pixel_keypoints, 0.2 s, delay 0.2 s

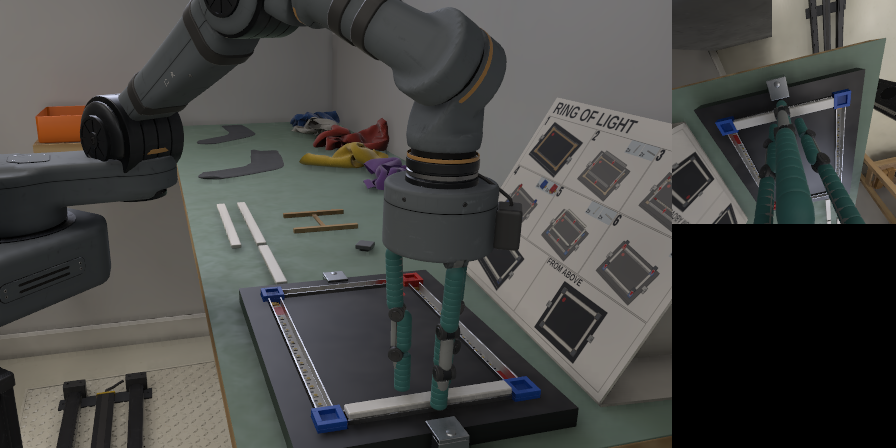R 90 151 636, -2 96 30, -70 20 -68, 35. Base. Camera 381, 0 -95 -30

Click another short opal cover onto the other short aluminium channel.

R576490539585646539557674534 B500500500
